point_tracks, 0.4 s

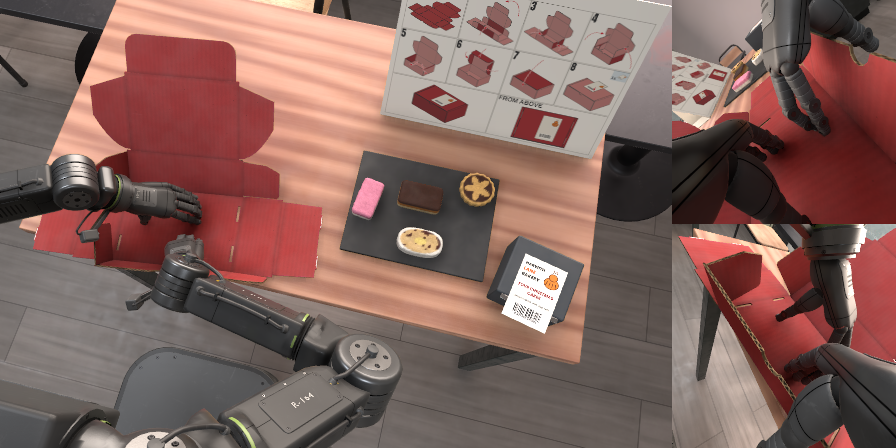R -273 88 1009, -5 47 88, -27 -86 44, 81, tips 13 -11 103, 18 89 104, 2 89 106, -10 90 102, -23 87 86. L -310 -8 1052, 4 29 96, -100 5 2, 81, tips 13 11 103, 18 -89 104, 7 -89 105, -11 -90 102, -24 -88 86. Base. Camera 1812, -1 -30 -95
0: (169.2, 242.7, 0.903)
1: (187.8, 297.3, 0.987)
2: (179.2, 247.3, 1.031)
3: (0.013, -0.011, 0.103)
4: (0.018, 0.089, 0.104)
5: (0.002, 0.089, 0.106)
6: (-0.010, 0.090, 0.102)
7: (-0.023, 0.087, 0.086)
10: (146.9, 197.6, 0.937)
11: (143.3, 220.4, 1.053)
12: (196.4, 217.6, 1.050)
13: (0.013, 0.011, 0.103)
14: (0.018, -0.089, 0.104)
15: (0.007, -0.089, 0.105)
16: (-0.011, -0.090, 0.102)
17: (-0.024, -0.088, 0.086)
base: (0.000, 0.000, 0.000)

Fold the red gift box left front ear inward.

0: (173.0, 234.3, 0.916)
1: (192.6, 289.1, 0.999)
2: (181.8, 240.9, 1.043)
3: (0.013, -0.010, 0.104)
5: (0.003, 0.088, 0.106)
7: (-0.024, 0.088, 0.085)
10: (149.5, 198.6, 0.946)
11: (143.5, 221.4, 1.060)
12: (196.8, 218.8, 1.060)
13: (0.013, 0.010, 0.103)
15: (0.001, -0.087, 0.106)
